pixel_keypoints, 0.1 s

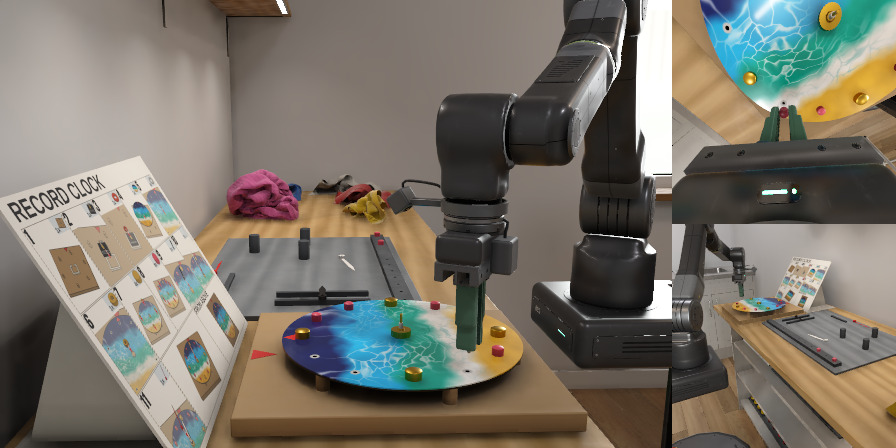R 147 122 700, 1 98 19, 48 -17 86, 13. Base. Camera 344, 0 -98 -19

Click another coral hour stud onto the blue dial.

R634516501628679507634669495 B500500500
